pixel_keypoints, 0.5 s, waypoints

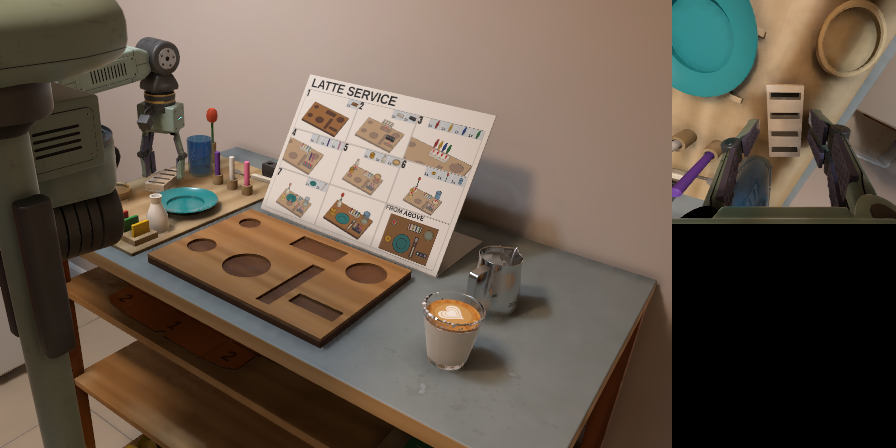R -378 -121 1370, -5 90 42, -98 -13 16, 62. Base. Camera 546, 6 -90 -43

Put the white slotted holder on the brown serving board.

R326343502346425502312419502
